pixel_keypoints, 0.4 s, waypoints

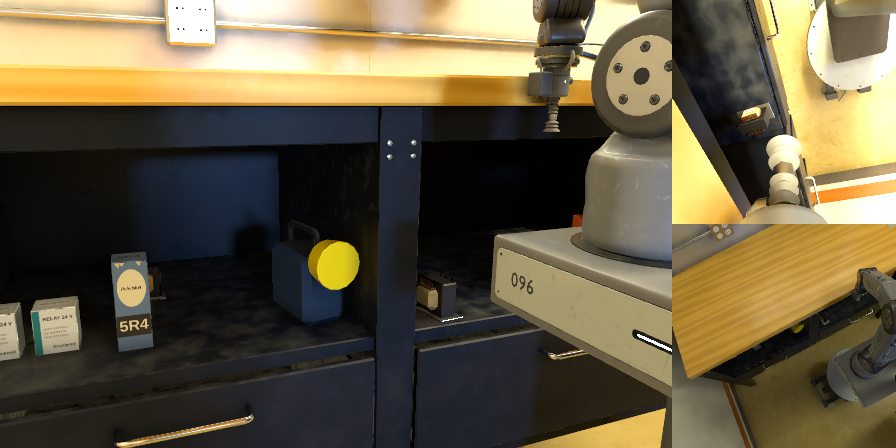R 340 -146 870, 0 98 22, 36 20 -91, 40. Base. Camera 369, 0 -98 -22

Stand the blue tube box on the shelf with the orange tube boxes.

R716244493698360494725363495
